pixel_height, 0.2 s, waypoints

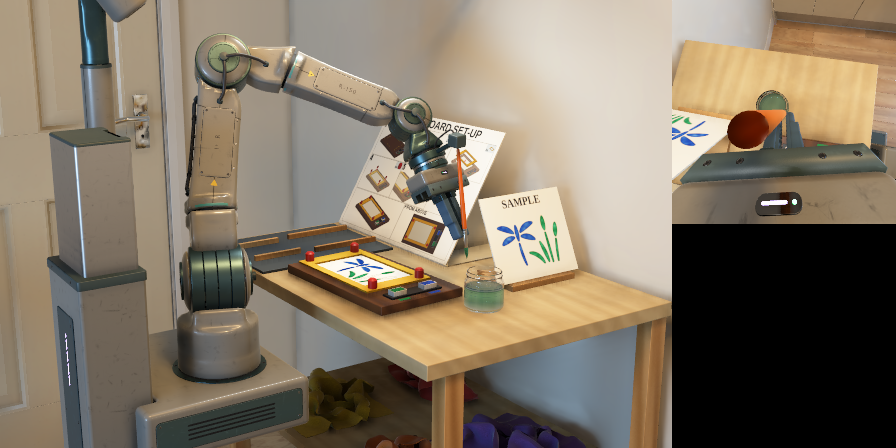R 216 488 1792, 38 86 -35, -70 1 -72, 6. Base. Camera 631, 0 25 97, 100 1 0

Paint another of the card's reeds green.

R429236130501500502494 B500500500
